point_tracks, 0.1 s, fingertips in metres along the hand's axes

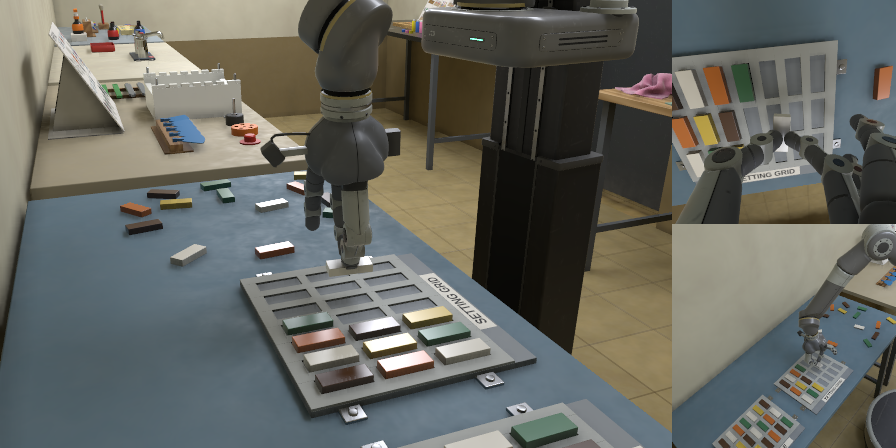R 16 29 838, 2 89 45, -20 -43 88, 1, tips 0 -14 176, 30 94 176, 0 10 178, -30 96 176. Base. Camera 419, 0 -93 -37
0: (346.1, 157.8, 0.784)
1: (349.0, 249.1, 0.829)
2: (345.4, 241.6, 0.847)
3 thumb: (0.000, -0.014, 0.176)
4 index: (0.030, 0.094, 0.176)
5 middle: (0.000, 0.010, 0.178)
6 ring: (-0.030, 0.096, 0.176)
base: (0.000, 0.000, 0.000)

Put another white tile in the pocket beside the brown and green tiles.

0: (356.9, 174.5, 0.759)
1: (359.1, 267.6, 0.804)
2: (353.7, 260.0, 0.821)
3 thumb: (0.000, -0.007, 0.173)
5 middle: (0.000, -0.002, 0.173)
